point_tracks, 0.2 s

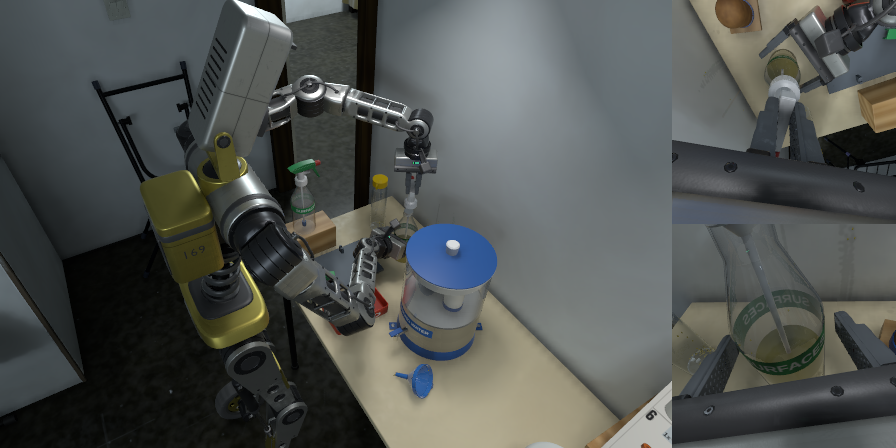R 217 40 1525, 63 -17 75, 73 46 -51, 96. L 213 -98 1367, 2 74 68, -100 -5 8, 13. Base. Camera 1151, -1 -73 -68
0: (382.9, 243.8, 1.435)
1: (389.9, 227.4, 1.554)
2: (419.6, 244.8, 1.496)
10: (415.4, 152.3, 1.286)
11: (405.4, 187.8, 1.369)
12: (417.2, 188.4, 1.366)
base: (0.000, 0.000, 0.000)

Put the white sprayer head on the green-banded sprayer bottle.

0: (382.9, 243.8, 1.435)
1: (394.1, 229.9, 1.546)
2: (415.1, 242.2, 1.504)
10: (415.4, 152.3, 1.286)
11: (406.2, 187.9, 1.368)
12: (416.3, 188.4, 1.366)
